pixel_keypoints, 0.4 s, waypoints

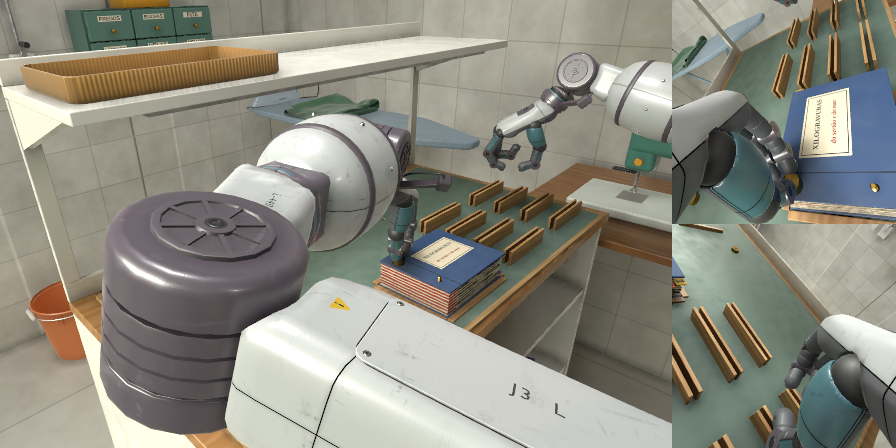R 423 -130 1165, 2 90 43, -97 -9 24, 14, tips 24 34 133, 26 82 135, 9 54 93. L 113 48 885, 1 89 45, -28 43 -86, 5, tips 21 -48 150, 33 -73 153, 8 -74 153. Base. Camera 519, -2 -90 -43

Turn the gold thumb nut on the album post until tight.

R680345501681419500664418501t500500500i500500500m500500500 L563449502557552484562529517t500520503i501487501m501489501 B500500500
